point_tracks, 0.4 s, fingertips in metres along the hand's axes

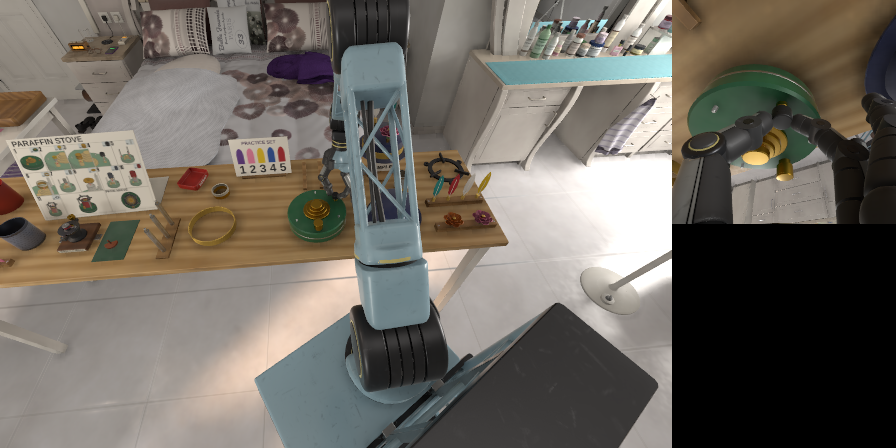R 0 -118 1066, -8 79 61, 88 34 -32, 18, tips 0 -24 175, 30 94 177, 0 17 177, -30 95 177. Base. Camera 871, 0 -61 -79
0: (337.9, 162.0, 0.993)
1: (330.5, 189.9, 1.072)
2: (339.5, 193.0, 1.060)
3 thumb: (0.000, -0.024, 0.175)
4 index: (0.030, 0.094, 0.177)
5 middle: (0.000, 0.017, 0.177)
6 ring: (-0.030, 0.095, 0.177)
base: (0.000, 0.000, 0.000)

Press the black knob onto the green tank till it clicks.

0: (337.8, 164.3, 1.001)
1: (332.3, 192.4, 1.078)
2: (337.7, 194.3, 1.071)
3 thumb: (0.000, -0.008, 0.170)
5 middle: (0.000, -0.007, 0.166)
